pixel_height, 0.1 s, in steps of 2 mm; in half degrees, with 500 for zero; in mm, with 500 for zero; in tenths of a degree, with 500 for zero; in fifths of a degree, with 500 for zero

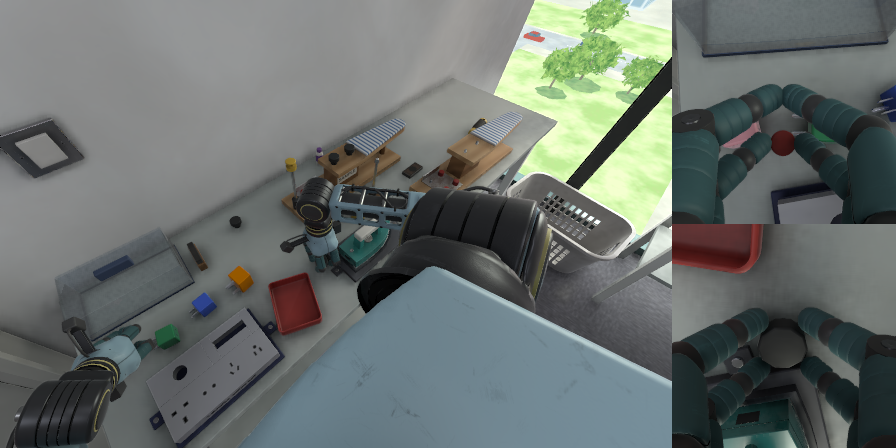R -36 644 391, 1 100 0, -48 1 88, 17, tips 19 -17 131, 19 16 131, -19 19 131, -19 -18 131. L -396 571 166, -37 74 57, 84 0 54, 0, tips 19 5 130, 19 -8 130, -19 -16 131, -19 15 131. Base. Head -57 52. Camera 1469, 0 79 62, 100 0 0

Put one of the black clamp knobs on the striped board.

R321259413500500500490t500505500i500494500m500500500r500505500 L123341449t500498499i500503498m500506498r500495499 B500500500
